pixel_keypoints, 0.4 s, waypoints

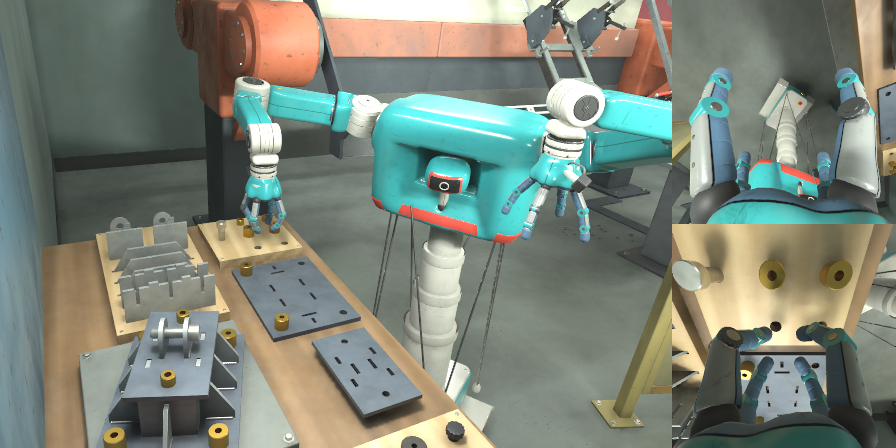R -176 1 1270, -7 90 43, 95 19 -25, 40, tips 0 -26 123, 27 0 123, 0 27 123, -27 0 123. L 374 -4 946, -7 90 42, -68 27 -68, 126, tips 0 73 123, 73 0 123, 0 -73 123, -73 0 123. Base. Camera 616, 7 -90 -43

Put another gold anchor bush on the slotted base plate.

R438416564429478560447485562t500500500i500500500m500500500r500500500 L722400500688512500721480500
